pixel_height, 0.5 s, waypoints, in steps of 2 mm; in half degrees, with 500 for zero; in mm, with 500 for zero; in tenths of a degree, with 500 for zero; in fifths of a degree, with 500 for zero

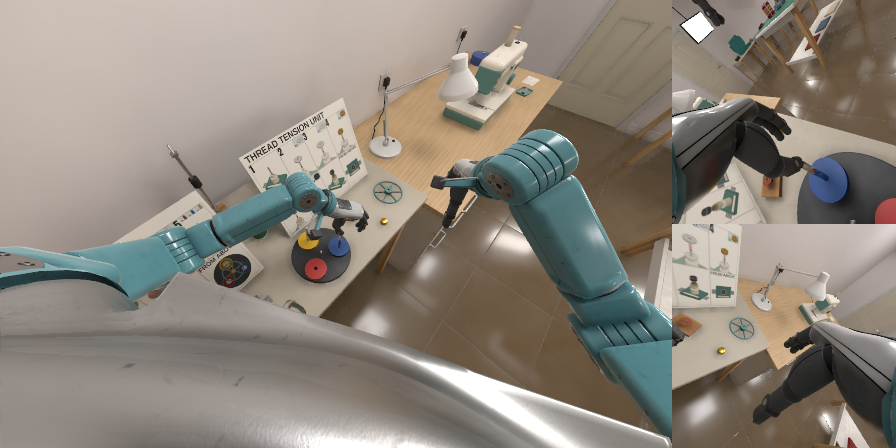R 247 389 308, 0 100 0, 30 0 95, 96, tips 15 -12 123, 21 106 124, 4 106 125. L 40 565 342, 5 100 2, -95 5 -30, 39, tips 16 -21 124, 24 -75 125, 6 -76 125. Base. Head 17 58. Camera 1532, 0 84 54, 100 0 0

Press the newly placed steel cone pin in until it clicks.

R447199572500500500500 L346230478500500500508t497508501i500500500m500500500 B500500500
